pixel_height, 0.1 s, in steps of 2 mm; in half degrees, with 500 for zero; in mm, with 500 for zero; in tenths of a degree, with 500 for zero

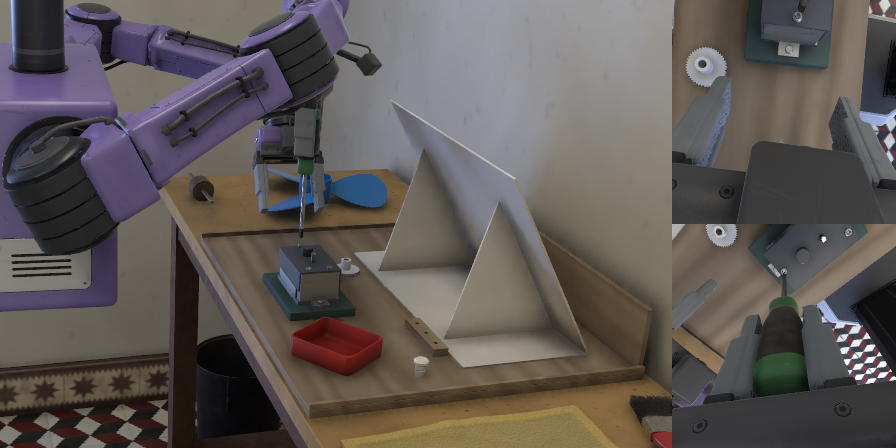R -13 427 1528, 0 100 0, -19 0 -98, 30. L -33 549 1611, 15 82 -56, -97 0 -26, 78. Base. Camera 1486, 2 34 94, 100 -7 0

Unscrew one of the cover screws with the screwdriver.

R306143530500571500470 B500500500
